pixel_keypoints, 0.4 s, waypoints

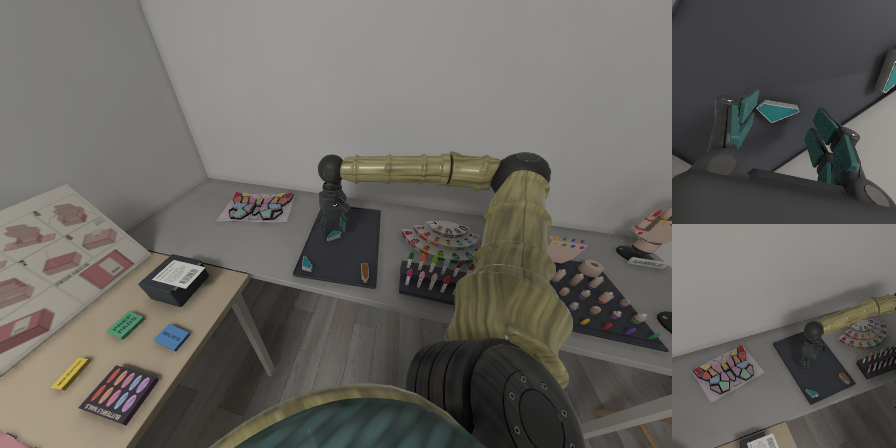R -12 14 827, 0 79 62, -94 21 -27, 72. Base. Head -39 39. Camera 1389, 0 -78 -62

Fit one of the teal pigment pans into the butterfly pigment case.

R500471498510505506490518490 B500500500 E500500
